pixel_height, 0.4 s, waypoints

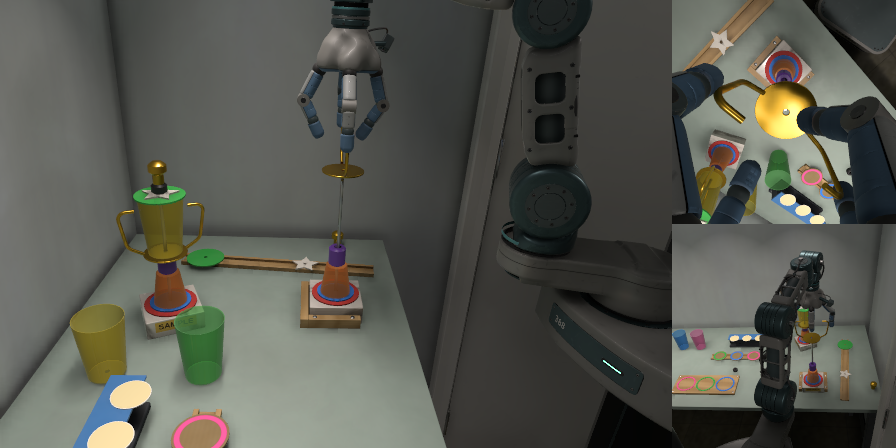R 25 195 814, 1 100 0, 3 0 -100, 138, tips 0 -76 158, 28 0 158, 0 81 158, -43 0 158. Base. Camera 553, 2 41 91, 100 -5 0

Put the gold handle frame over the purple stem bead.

R343133350500500500485t500504501i500500500m500495501r501500500 B500500500
